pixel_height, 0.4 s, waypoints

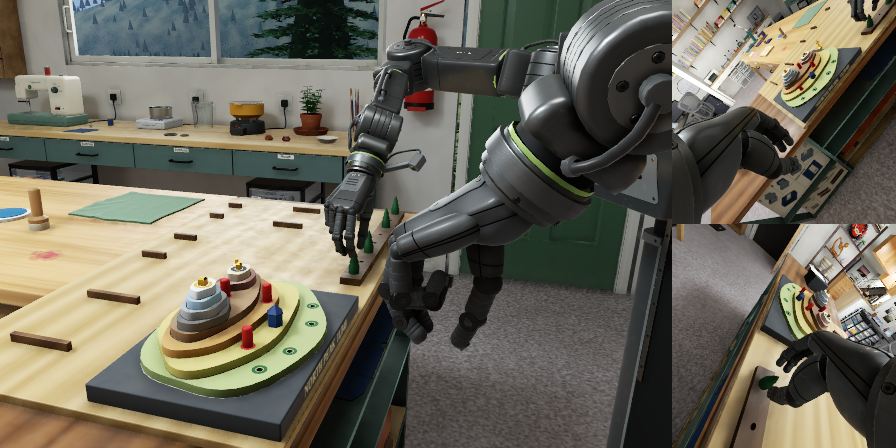R 33 296 835, 0 100 0, -52 0 -85, 28, tips 12 19 105, 20 59 105, 5 59 105, -8 34 56, -18 33 50. L 75 182 346, 0 100 0, 86 0 -51, 15, tips 13 -25 105, 20 -54 105, 6 -53 106, -8 -34 56, -18 -33 50. Base. Camera 366, 0 30 96, 100 -1 0

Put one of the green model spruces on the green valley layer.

R353263040500500499499t500500500m500501500r500500499l499500500 L440326183500500500499t500500500i500501500m500500500r500500500l500500500 B500500500
